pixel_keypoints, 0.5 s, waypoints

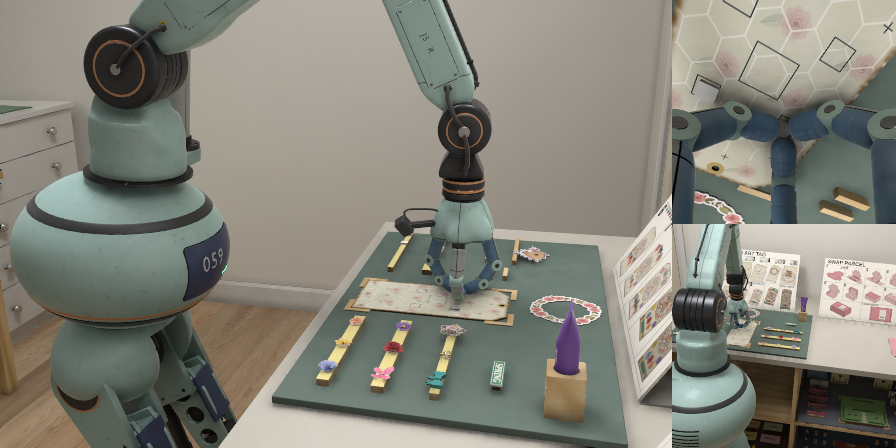R 186 104 1096, 2 95 30, 28 -29 92, 9, tips 0 -12 133, 11 6 133, -11 6 133. Base. Camera 446, -2 -95 -30

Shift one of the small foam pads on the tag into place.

R625487500621610497624595503t500496500i503502500m496502500 B500500500
